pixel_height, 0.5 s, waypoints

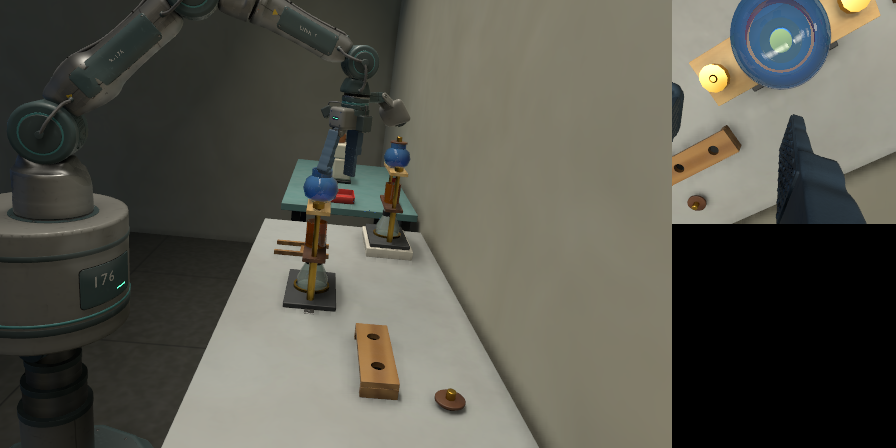R 51 223 1193, 0 100 1, 71 -1 71, 70. Base. Camera 557, 3 29 96, 100 -10 0

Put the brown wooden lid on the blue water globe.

R381234224501455499500 B500500500
